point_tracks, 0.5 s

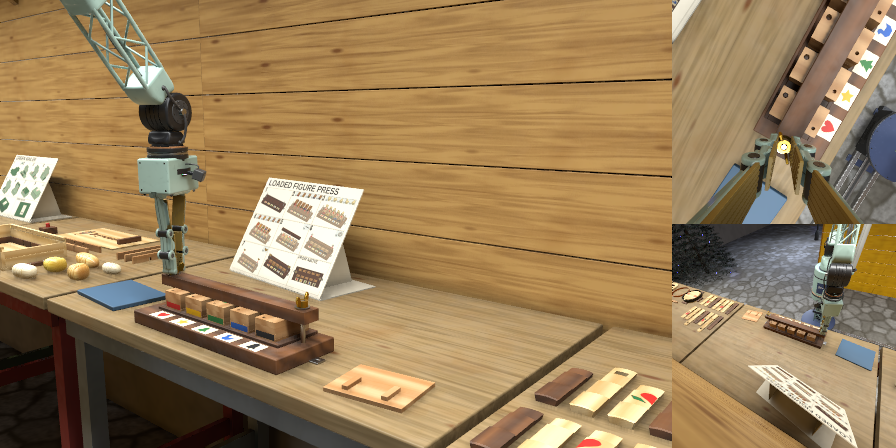R -371 87 1495, 1 98 18, -35 17 -92, 19. Base. Camera 1306, -1 -98 -17
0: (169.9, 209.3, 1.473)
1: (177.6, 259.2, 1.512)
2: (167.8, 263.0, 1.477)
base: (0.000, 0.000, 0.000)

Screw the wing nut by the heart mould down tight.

0: (169.8, 209.2, 1.474)
1: (179.2, 260.0, 1.504)
2: (166.3, 262.1, 1.485)
